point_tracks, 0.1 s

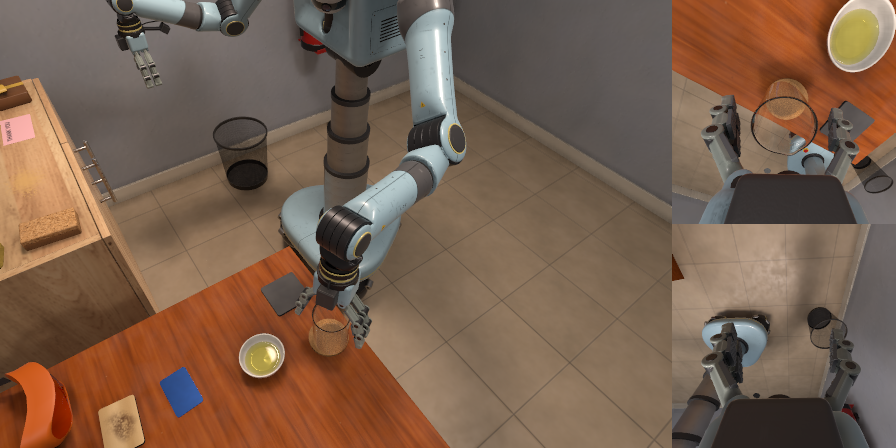R -585 -455 1307, -2 66 75, -58 -62 53, 104. L -11 188 781, -10 76 64, -90 -34 26, 104. Camera 777, 3 -66 -75
0: (133.5, 38.3, 1.217)
1: (153.7, 85.4, 1.274)
2: (140.1, 68.1, 1.340)
10: (335.6, 280.9, 0.704)
11: (299.8, 311.1, 0.798)
12: (359.9, 337.9, 0.765)

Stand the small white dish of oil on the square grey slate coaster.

0: (133.5, 38.3, 1.217)
1: (153.6, 85.5, 1.274)
2: (140.1, 68.1, 1.340)
10: (336.1, 274.6, 0.693)
11: (298.8, 307.3, 0.783)
12: (360.4, 333.7, 0.752)
